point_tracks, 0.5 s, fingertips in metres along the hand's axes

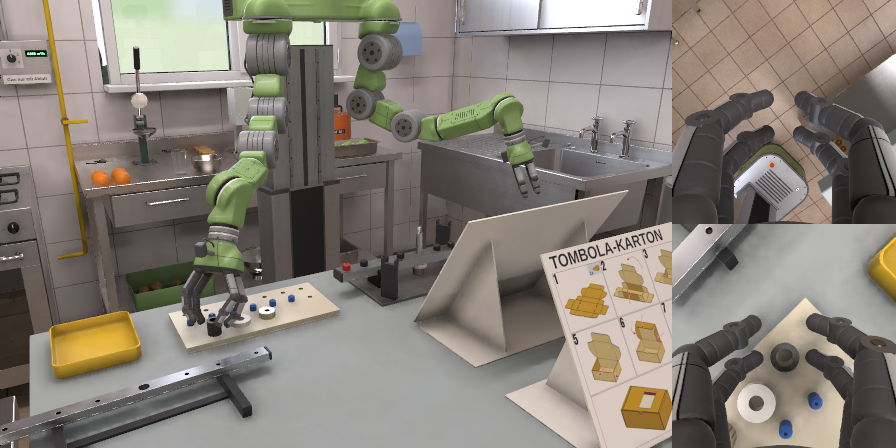R -244 184 1072, -11 97 -19, -97 -6 25, 38, tips 18 -27 147, 18 27 147, -18 28 147, -18 -28 146. L 577 -101 1639, 35 91 22, -18 30 -94, 17, tips 18 16 146, 18 -17 147, -18 -16 147, -18 17 147. Base. Camera 554, -1 -95 -31
0: (219.0, 256.6, 1.095)
1: (223.0, 319.0, 1.065)
2: (196.1, 315.8, 1.079)
3 thumb: (0.018, -0.027, 0.147)
4 index: (0.018, 0.027, 0.147)
5 middle: (-0.018, 0.028, 0.147)
6 ring: (-0.018, -0.028, 0.146)
10: (517.7, 151.0, 1.612)
11: (529.8, 190.5, 1.622)
12: (527.8, 187.4, 1.657)
13 thumb: (0.018, 0.016, 0.146)
14 index: (0.018, -0.017, 0.147)
15 middle: (-0.018, -0.016, 0.147)
16 ring: (-0.018, 0.017, 0.147)
base: (0.000, 0.000, 0.000)

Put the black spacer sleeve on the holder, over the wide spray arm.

0: (219.2, 260.1, 1.096)
1: (218.4, 322.0, 1.068)
2: (200.9, 319.9, 1.078)
3 thumb: (0.018, -0.015, 0.147)
4 index: (0.018, 0.018, 0.147)
5 middle: (-0.018, 0.019, 0.146)
6 ring: (-0.018, -0.021, 0.146)
10: (517.8, 151.1, 1.612)
11: (529.8, 190.5, 1.621)
12: (527.9, 187.5, 1.656)
15 middle: (-0.018, -0.017, 0.147)
